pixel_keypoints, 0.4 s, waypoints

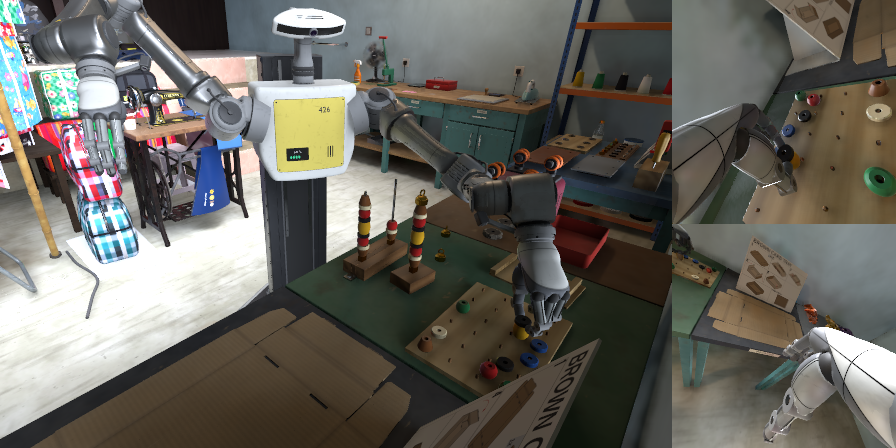R -414 -127 754, -1 89 45, 34 42 -84, 104, tips 9 -10 133, 25 112 135, 7 113 135, -11 113 131. L 337 179 703, -2 90 43, -3 -43 90, 11, tips 17 -32 122, 18 -72 123, 7 -47 76, -11 -44 68. Base. Camera 1305, 1 -90 -44

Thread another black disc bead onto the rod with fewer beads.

R270303500t500500500 L705540488686620486692635492t500497499i500502499m500500501r500500500 B500500500
